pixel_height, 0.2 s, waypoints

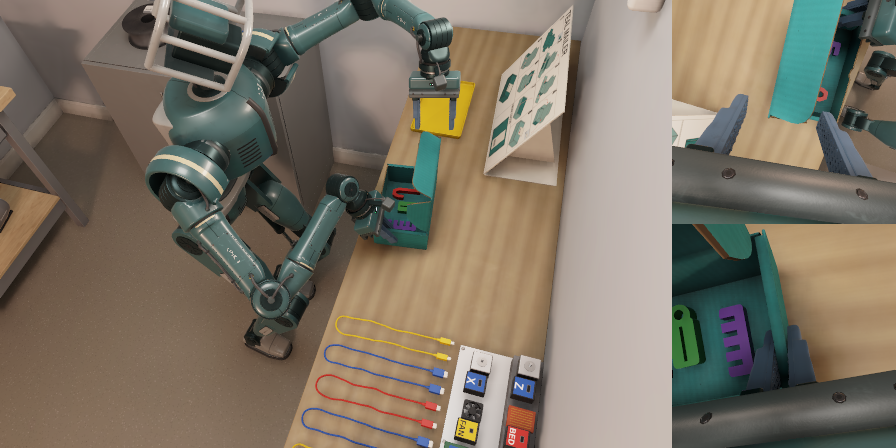R 37 1158 778, 54 83 -12, -21 0 -98, 9. L 147 940 944, 1 94 -33, -98 8 20, 68. Base. Camera 1198, -7 81 58, 100 9 0

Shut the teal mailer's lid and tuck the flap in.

R392235040500500500491 L433138262525497488500 B500500500
